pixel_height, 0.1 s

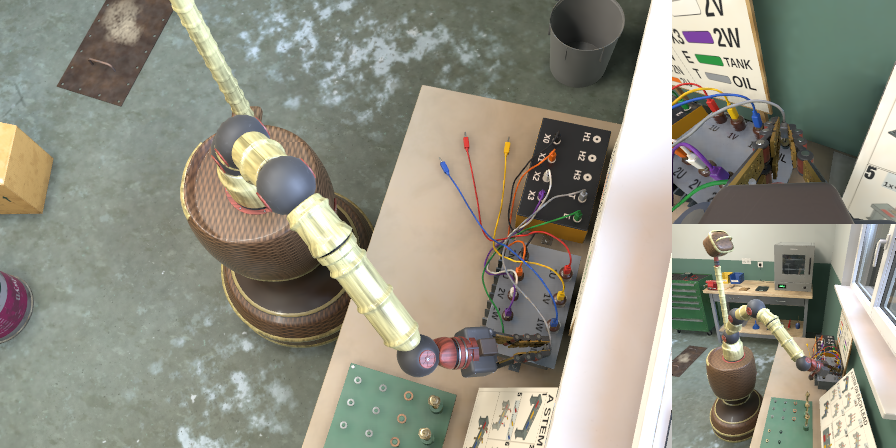R 146 1640 354, 86 49 13, 13 3 -99, 12. Camera 1788, -15 92 37, 99 17 0

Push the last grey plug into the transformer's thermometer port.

R538347141500500500488
